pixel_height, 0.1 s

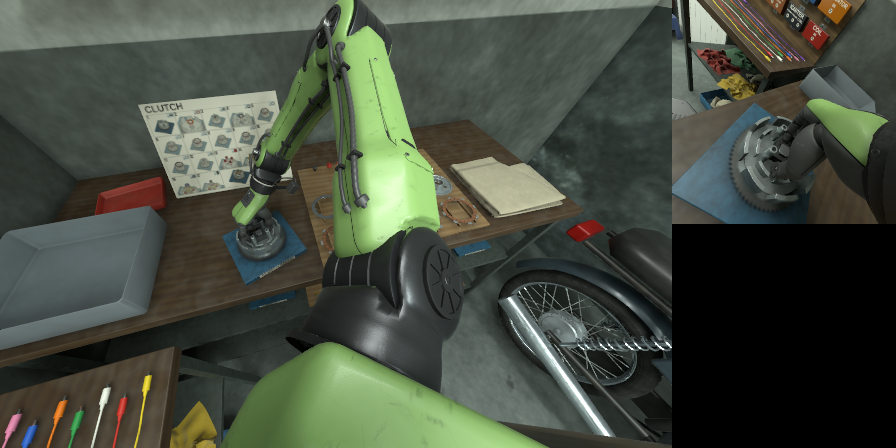R -219 519 371, 1 100 -2, -78 0 -62, 23, tips 15 20 124, 15 73 125, 7 44 74, -10 41 66. Base. Head -66 52. Camera 585, 0 79 61, 100 0 0

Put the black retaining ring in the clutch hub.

R258232069499499500499t500500500i500500500m500499500r500500500 B500500500
